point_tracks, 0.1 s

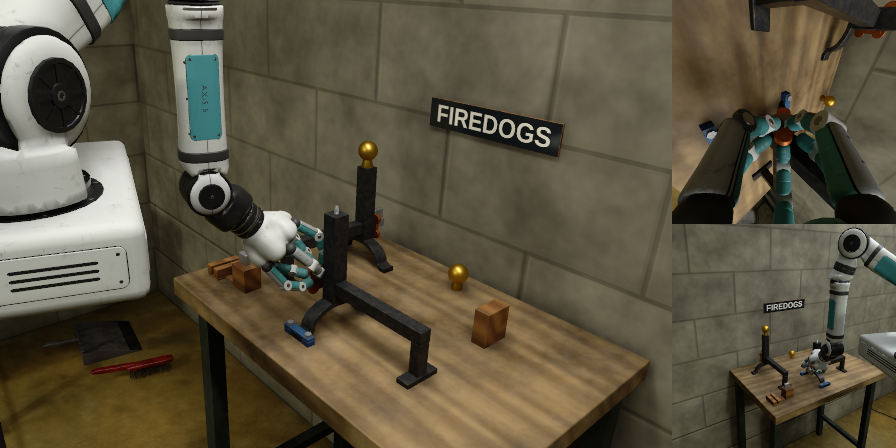R -44 81 1062, 63 53 56, 77 -35 -54, 27, tips 0 -20 146, 19 -6 146, 14 20 147, -12 15 145, -23 -7 146. Base. Camera 582, 3 -92 -38
0: (263.5, 232.7, 0.995)
1: (300.7, 271.8, 1.075)
2: (320.1, 263.9, 1.050)
3: (0.000, -0.020, 0.146)
4: (0.019, -0.006, 0.146)
5: (0.014, 0.020, 0.147)
6: (-0.012, 0.015, 0.145)
7: (-0.023, -0.007, 0.146)
base: (0.000, 0.000, 0.000)

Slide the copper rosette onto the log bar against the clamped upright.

0: (261.3, 230.7, 0.991)
1: (298.5, 270.2, 1.071)
2: (318.5, 261.9, 1.046)
5: (0.012, 0.018, 0.146)
6: (-0.013, 0.019, 0.147)
7: (-0.020, -0.006, 0.146)
